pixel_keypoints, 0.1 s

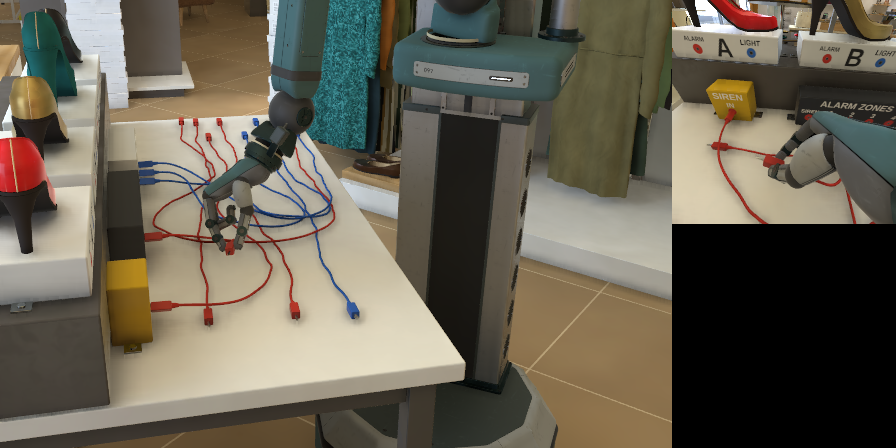R -169 29 1311, 8 98 -18, -99 10 11, 2, tips 16 34 125, 16 57 125, 7 44 64. Base. Camera 628, 2 -91 -41

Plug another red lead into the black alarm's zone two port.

R387408518394513514385515515t500509498i501492497m500501499 B500500500
